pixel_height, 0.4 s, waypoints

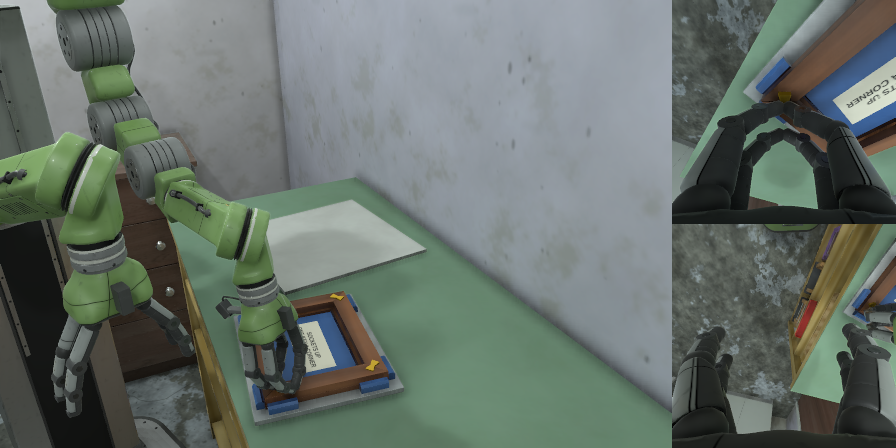R -283 450 581, 0 100 0, 73 0 69, 126, tips 18 -74 147, 18 74 147, -18 74 147, -18 -74 147. L -115 600 724, 14 99 -8, 51 0 86, 0, tips 18 5 145, 18 -7 146, -18 -5 146, -18 5 146. Base. Camera 653, -2 42 91, 100 5 0

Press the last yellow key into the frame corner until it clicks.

R125365205500500500500 L286350103499499499537t500522501i500480501m500479501r500521501 B499500500
